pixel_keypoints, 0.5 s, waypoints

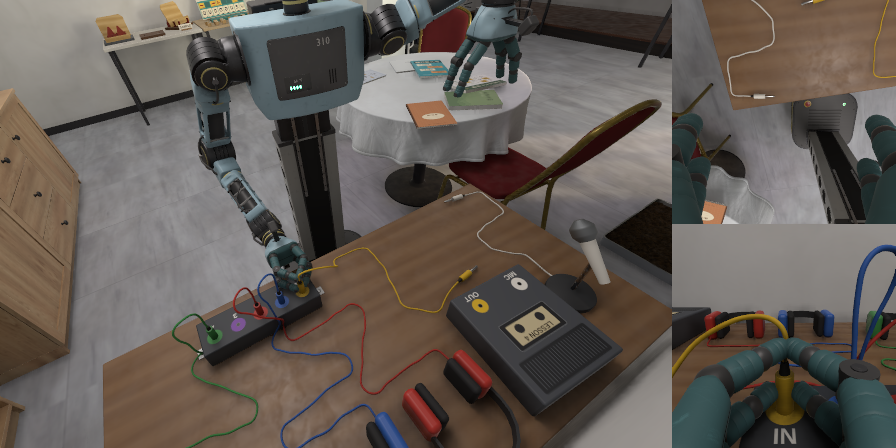R -85 126 711, 49 55 -67, -87 40 -31, 0, tips 19 -3 131, 19 7 132, -19 12 131, -19 -12 130. L 301 -298 653, 8 72 69, -93 30 -20, 112, tips 19 66 131, 19 -66 131, -19 -66 131, -19 66 131. Base. Camera 661, -9 -72 -69

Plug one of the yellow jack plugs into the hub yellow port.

R443534499471574505453587494t500483500i500514499m500508501r500491501 L658183500616294500668275500 B500500500
